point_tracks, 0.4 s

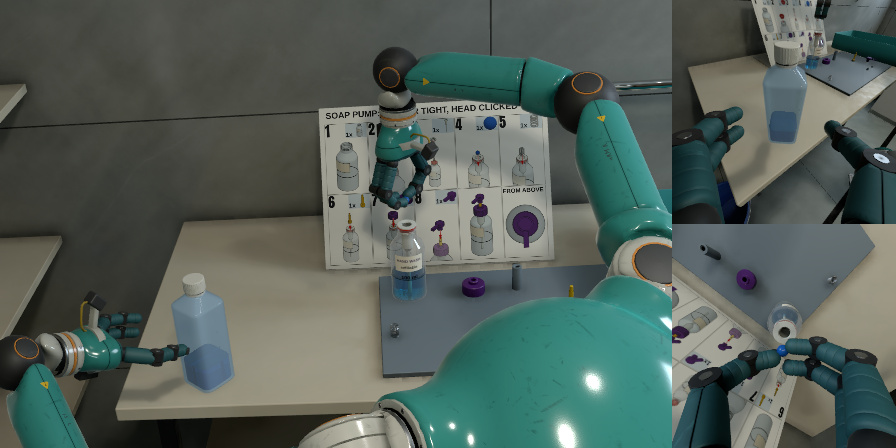R 112 -36 1681, 8 88 48, -74 37 -56, 2, tips 0 -12 129, 12 9 131, -12 5 129. L -269 169 1485, 63 -5 78, 76 27 -59, 90, tips 0 54 145, 12 -53 147, -12 -53 146. Base. Camera 1768, -7 -88 -48
0: (398.3, 135.8, 1.624)
1: (406.5, 199.0, 1.687)
2: (397.2, 203.9, 1.675)
3: (0.000, -0.012, 0.129)
4: (0.012, 0.009, 0.131)
5: (-0.012, 0.005, 0.129)
10: (86.9, 348.9, 1.392)
11: (178.1, 349.9, 1.452)
12: (129.8, 324.5, 1.518)
13: (0.000, 0.054, 0.145)
14: (0.012, -0.053, 0.147)
15: (-0.012, -0.053, 0.146)
base: (0.000, 0.000, 0.000)

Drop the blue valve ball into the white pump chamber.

0: (399.0, 150.6, 1.634)
1: (406.7, 213.1, 1.697)
2: (398.3, 217.6, 1.686)
3: (0.000, -0.010, 0.128)
4: (0.012, 0.005, 0.129)
10: (87.0, 348.9, 1.392)
11: (178.4, 349.9, 1.452)
12: (129.8, 324.4, 1.518)
13: (0.000, 0.055, 0.146)
